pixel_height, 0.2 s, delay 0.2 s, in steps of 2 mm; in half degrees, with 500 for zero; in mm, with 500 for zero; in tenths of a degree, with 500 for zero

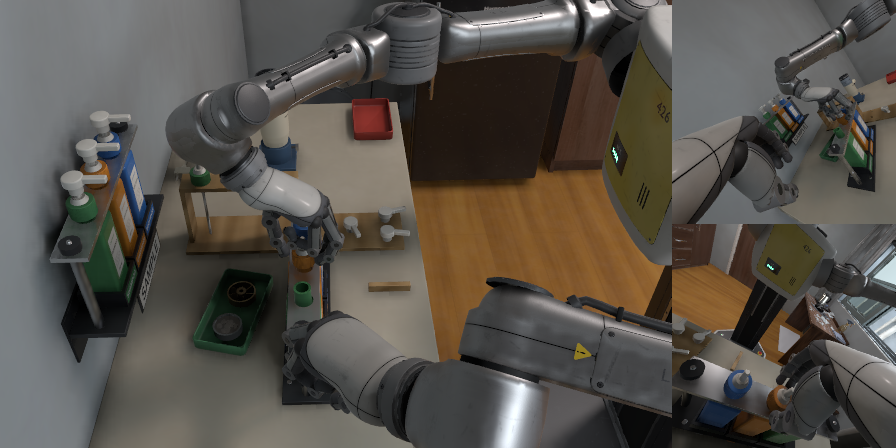R -58 667 705, 2 100 -1, 98 -2 -20, 37, tips 14 24 134, 26 77 136, 7 77 135, -11 43 71. L -20 574 414, -30 91 29, 65 42 -63, 30, tips 15 -28 134, 26 -73 135, 7 -74 135, -11 -43 71. Base. Camera 1638, -1 66 75, 100 2 0

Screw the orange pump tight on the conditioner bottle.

R301250485502507500489t501504501i500493500m500493500r500500499 L325380532500500500501t500501500m500500500r500500500 B500500500
